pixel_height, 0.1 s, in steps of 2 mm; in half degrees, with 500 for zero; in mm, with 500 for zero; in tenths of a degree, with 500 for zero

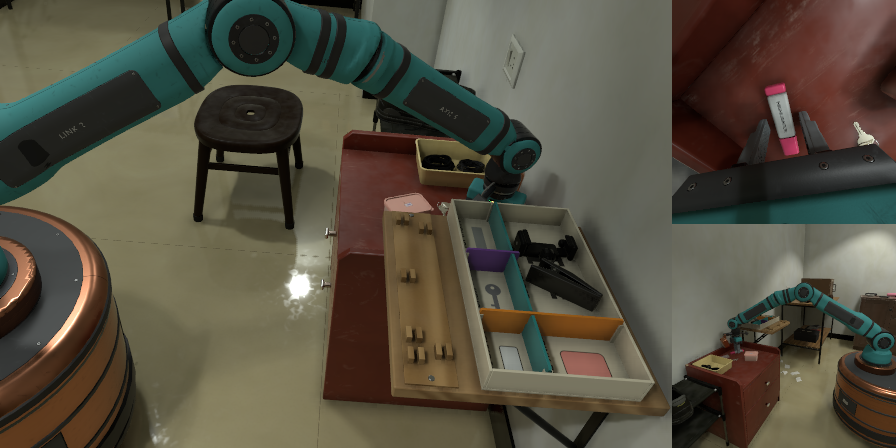R 380 738 901, 0 100 0, -88 0 47, 42. Base. Camera 1209, 5 63 78, 100 -8 0

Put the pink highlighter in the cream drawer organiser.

R483234235500501500460 B500500500
